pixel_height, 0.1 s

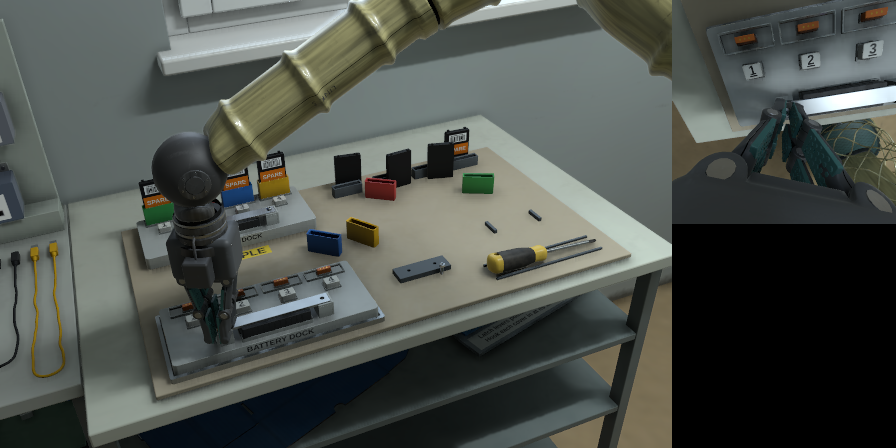R -188 591 697, 0 100 0, 100 0 -9, 8. Base. Camera 667, -3 54 84, 100 5 0

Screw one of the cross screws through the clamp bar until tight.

R215321076500557500493 B500500500
